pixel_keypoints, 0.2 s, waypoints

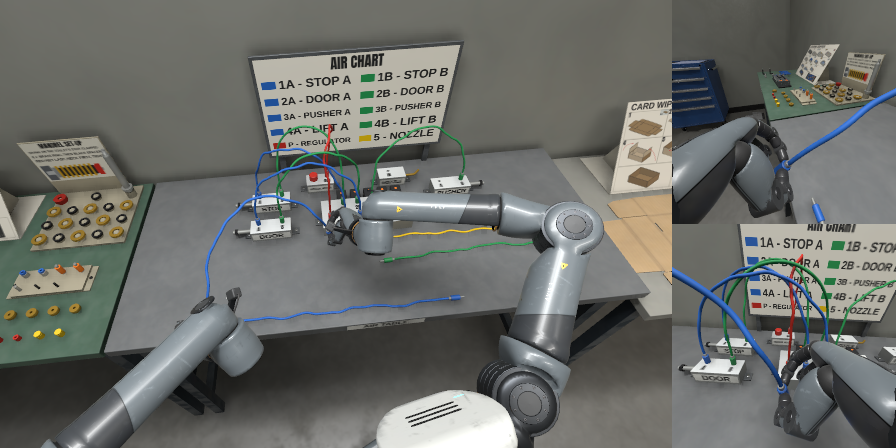R -16 27 942, -52 46 72, 16 -78 61, 1, tips 17 34 107, 25 57 110, 6 45 63, -14 43 56. L -288 223 787, -8 9 99, 99 -12 9, 0, tips 16 -34 107, 25 -57 109, 6 -45 63, -14 -43 57. Base. Camera 854, -3 -64 -77

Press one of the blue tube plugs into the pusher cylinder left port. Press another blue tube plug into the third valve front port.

R522487493495517502497511496t503511495i499488493m500500500r500499500 L369671497380651495371656491t507479488i499521483m500500500r500501500 B500500500
